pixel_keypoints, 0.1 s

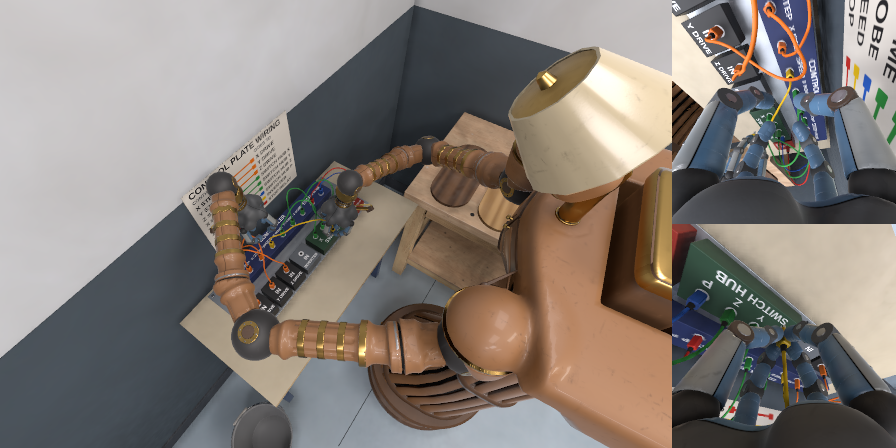R -12 23 1281, -20 55 82, -61 59 -54, 9, tips 0 -15 178, 14 0 178, 0 14 178, -15 0 178. L -264 14 1169, 18 42 89, -98 -5 22, 43, tips 0 32 179, 32 0 179, 0 -31 179, -32 0 179. Base. Camera 1221, -1 -54 -84

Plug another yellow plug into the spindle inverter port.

R500485495495509493493513499t500529479i459500465m495459467r541497465 L405485454413508457428508459t500500500i500500501m500499500r500500500 B500500500
